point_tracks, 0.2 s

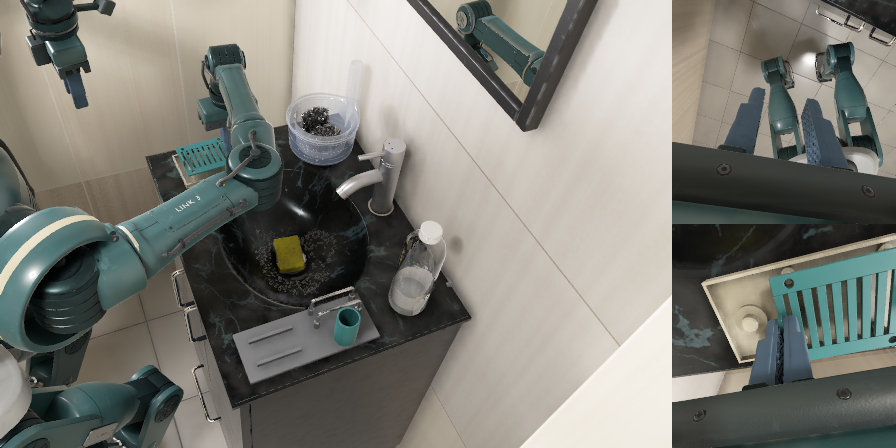R -224 -169 1260, -10 62 78, -88 30 -36, 3. L -435 -219 997, -10 62 78, 54 69 -48, 34. Base. Camera 1758, 9 -62 -78
0: (226.4, 98.7, 1.167)
1: (234.0, 141.9, 1.264)
2: (223.8, 144.7, 1.256)
10: (56.0, 29.3, 0.904)
11: (80.4, 101.5, 0.984)
12: (69.8, 82.8, 1.010)
base: (0.000, 0.000, 0.000)

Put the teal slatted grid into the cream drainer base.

0: (226.6, 100.4, 1.171)
1: (233.5, 143.5, 1.267)
2: (224.5, 146.0, 1.260)
10: (56.1, 29.3, 0.904)
11: (80.4, 101.5, 0.984)
12: (69.8, 82.9, 1.010)
